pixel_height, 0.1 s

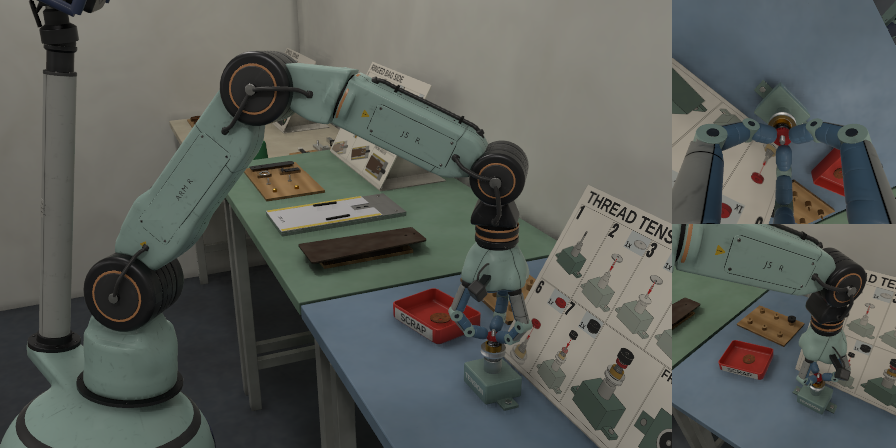R 203 573 992, -1 100 0, -56 -1 83, 15, tips 0 -17 133, 14 7 133, -13 7 132. Base. Camera 661, -2 36 93, 100 5 0

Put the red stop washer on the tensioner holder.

R492335089500500500501t500499500i501501500m499501500 B500500500
